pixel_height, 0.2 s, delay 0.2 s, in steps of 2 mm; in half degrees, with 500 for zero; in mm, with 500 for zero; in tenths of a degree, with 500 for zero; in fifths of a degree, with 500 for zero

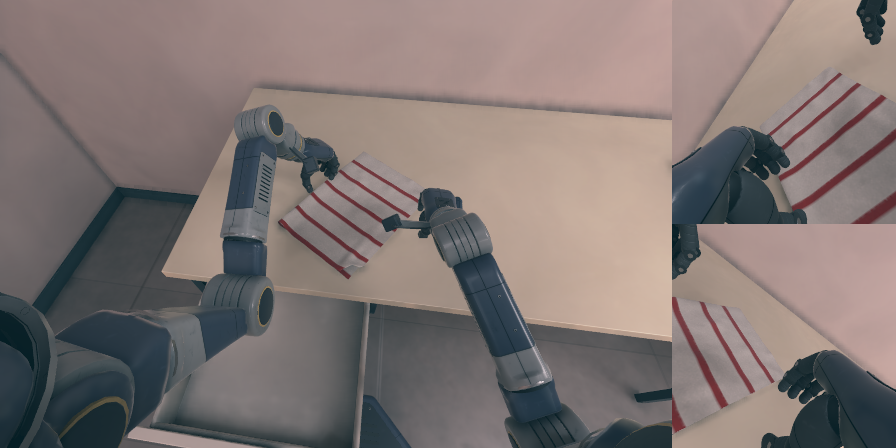R 194 565 404, 2 97 24, 16 -24 96, 48, tips 15 15 124, 21 78 125, 4 78 125, -13 79 122, -28 81 110. L -39 556 514, 0 100 -1, -73 0 -68, 49, tips 15 -15 124, 21 -79 125, 4 -79 125, -13 -79 121, -28 -81 110. Base. Head 8 55. Camera 1456, 0 82 57, 100 0 0

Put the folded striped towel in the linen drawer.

R403216435485524503501t500500500i500500500m500500500r500501500l500500500 L326176436501507500501t500500500i500500500m500500499r500500500l500500500 B500500500
